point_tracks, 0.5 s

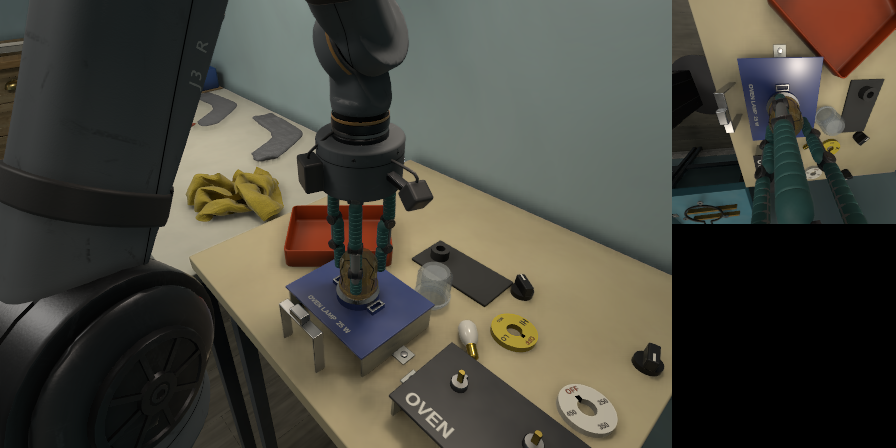R 32 61 565, 2 81 58, 16 -58 80, 50. Camera 474, -2 -82 -58
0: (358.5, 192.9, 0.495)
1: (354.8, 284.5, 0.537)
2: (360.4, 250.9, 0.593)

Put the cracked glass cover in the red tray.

0: (358.5, 191.2, 0.494)
1: (367.7, 281.1, 0.539)
2: (348.1, 251.1, 0.590)
